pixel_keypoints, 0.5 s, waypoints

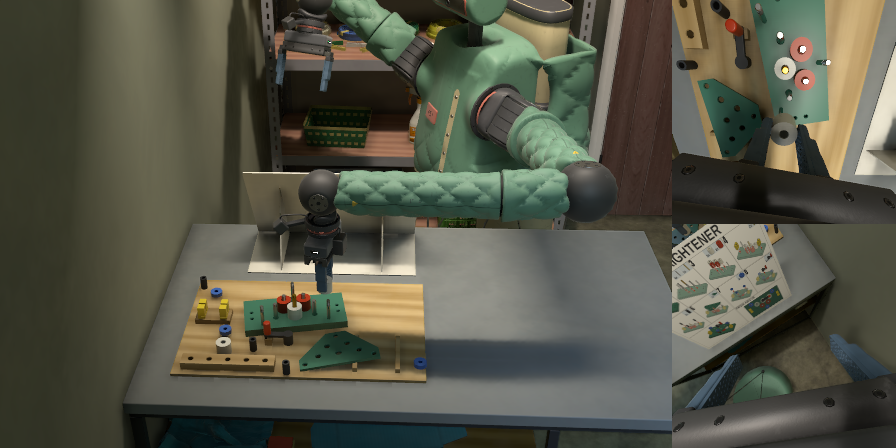R -85 -346 2092, -16 98 14, -91 -20 35, 110. L -23 116 1746, 2 85 53, 27 -52 81, 30. Base. Camera 1140, -2 -85 -53

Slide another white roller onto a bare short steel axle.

R472215500 L474519512481583509472601513 B500500500
